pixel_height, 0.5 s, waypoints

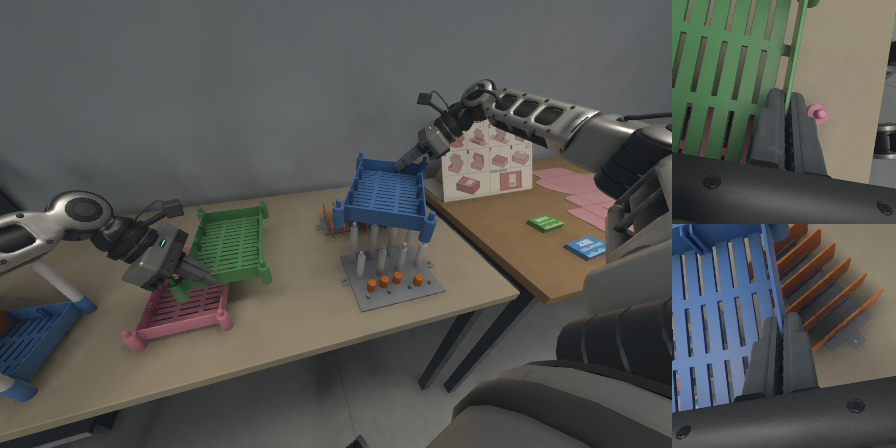R 168 234 563, -65 74 17, 25 0 97, 3. L -252 356 291, 55 82 14, 26 0 -97, 3. Base. Head -30 37. Camera 470, 0 61 80, 100 0 0

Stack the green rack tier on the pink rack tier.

R399164237499500500497 L151301116501499500497 B500500500
